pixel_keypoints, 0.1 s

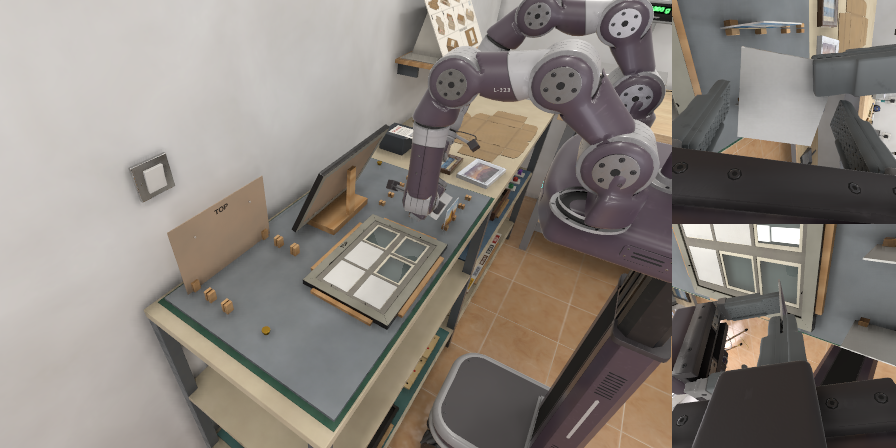R 255 -112 1093, -29 95 15, 33 -5 94, 1. L 261 -68 1079, 33 -5 94, 53 -81 -24, 92. Base. Camera 758, 0 -79 -62

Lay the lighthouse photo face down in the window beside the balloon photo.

R604377500589439504590439497 L588462504605437504581487504 B500500500
